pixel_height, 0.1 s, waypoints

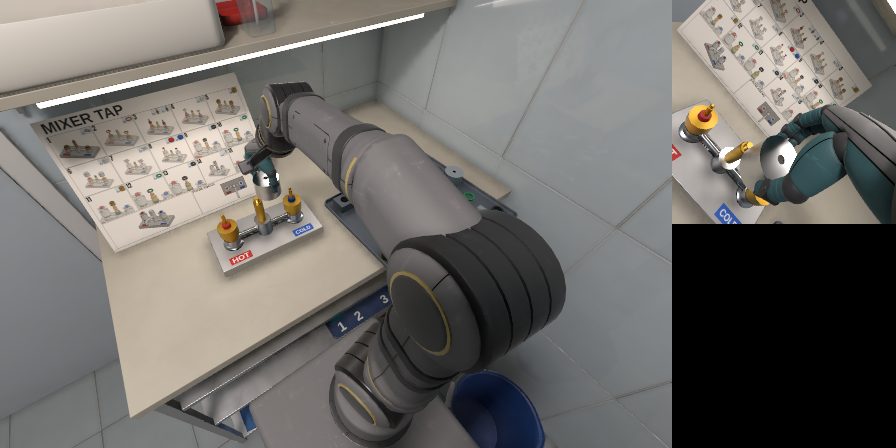R -137 397 448, 1 100 0, -63 0 77, 44, tips 13 10 104, 21 67 105, 6 68 105. Base. Head -34 50. Camera 591, 0 76 64, 100 0 0

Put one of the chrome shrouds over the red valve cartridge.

R231185195500484500486t501515498i499493499m500493498 B500500500 E499500
